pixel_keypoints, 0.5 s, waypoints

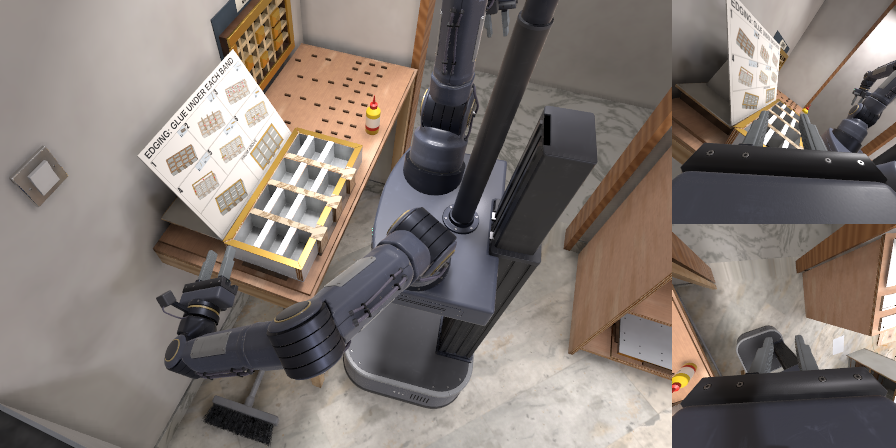R 437 -522 1209, 35 58 74, 85 14 -51, 31. L -249 67 965, 12 -82 56, 85 -20 -48, 44. Base. Camera 1879, -2 -56 -83

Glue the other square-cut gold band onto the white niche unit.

R655150500650213500669210500 L400662423418570431393582428 B500500500
